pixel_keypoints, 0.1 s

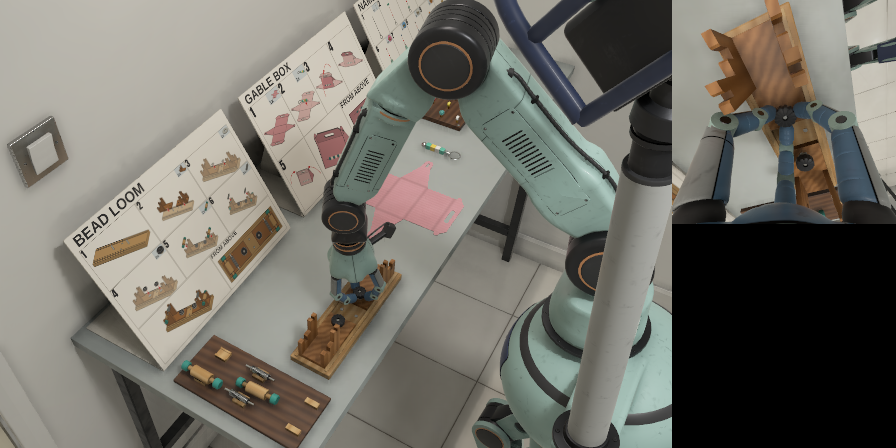R 40 132 1330, 10 65 75, 14 74 -66, 20, tips 0 -19 146, 20 9 147, -9 9 143. Base. Camera 1070, 0 -71 -71

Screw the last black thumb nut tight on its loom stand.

R515543499518586501522615498t500497500i503501500m497502500 B500500500
